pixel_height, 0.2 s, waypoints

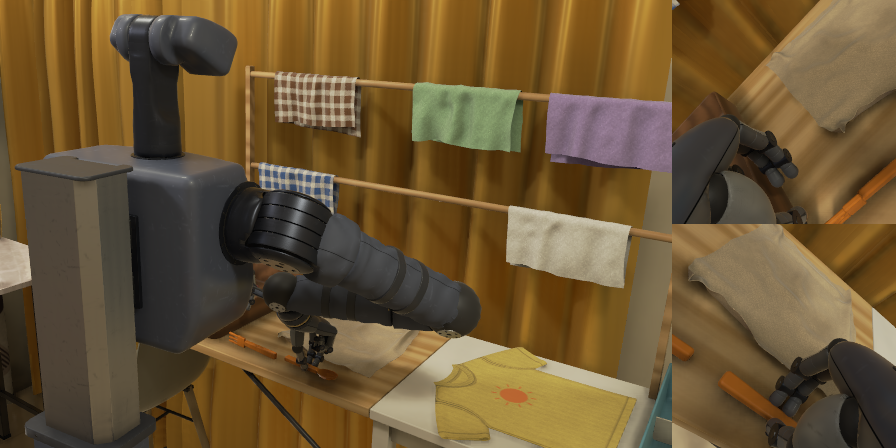R -35 653 1217, 0 100 0, 57 0 82, 9, tips 16 37 122, 23 62 124, 6 60 124, -10 43 55, -22 42 51. L -199 598 1370, 0 100 0, -72 0 -70, 24, tips 15 -27 124, 23 -66 125, 6 -67 125, -10 -40 66, -22 -39 60. Base. Camera 680, 1 28 96, 100 -4 0

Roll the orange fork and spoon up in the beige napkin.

R308355041500500500491t501511496i500495498m500494498r500500500l500500500 L237305083t500500500i500500500m500500500l500500500 B500500500
